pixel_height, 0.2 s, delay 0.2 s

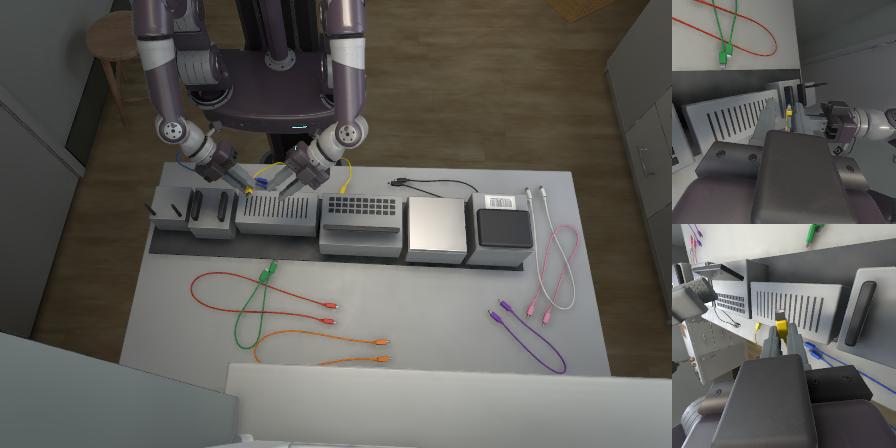R -240 985 548, 62 75 -24, -79 58 -20, 13. L -153 922 500, -75 58 -30, -66 -66 36, 25. Base. Camera 1139, -2 91 41, 100 2 0

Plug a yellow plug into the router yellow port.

R223168136516507529487 L277189217500500500500 B500500500
